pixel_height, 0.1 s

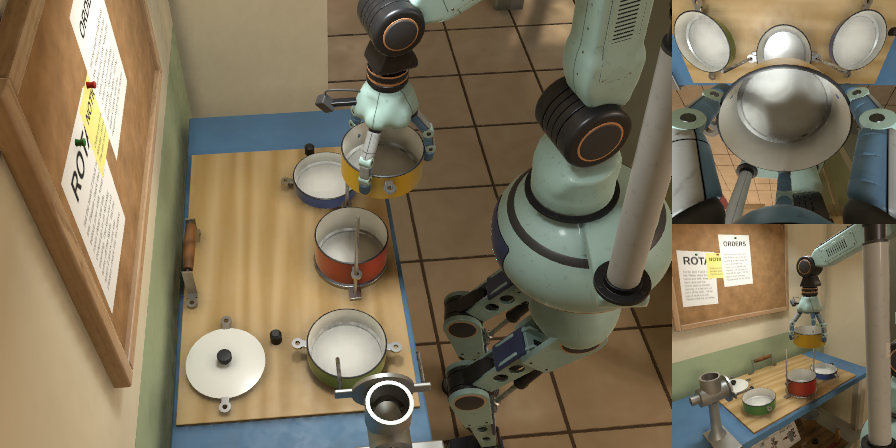R 74 824 836, 1 100 0, 42 0 91, 125, tips 0 -70 148, 61 36 148, -60 36 148. Base. Camera 1095, 0 76 65, 100 0 0

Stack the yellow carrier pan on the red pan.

R374159262500500500485t500516502i476487502m524488502 B500500500
